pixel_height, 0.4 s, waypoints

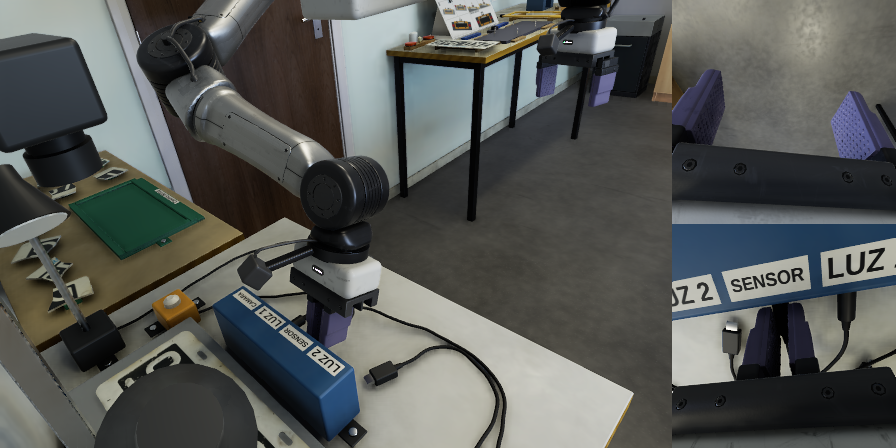R -57 383 375, -23 95 -22, -69 0 72, 11. L 383 262 771, -2 100 -6, -47 4 88, 94. Camera 434, -6 53 85, 99 12 0

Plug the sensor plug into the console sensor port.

R310340054499500501489 L570092171
